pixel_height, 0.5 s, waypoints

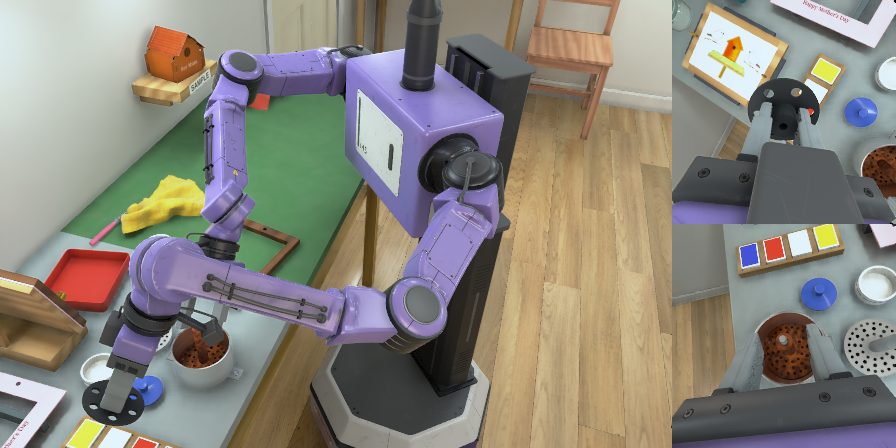R -226 777 679, -23 76 -61, -94 0 35, 50. L -292 695 488, -42 87 -27, -4 28 96, 29. Base. Camera 877, 1 63 78, 100 -1 0

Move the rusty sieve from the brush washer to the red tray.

R198333085500500500500 L117391182500500500471 B500500500
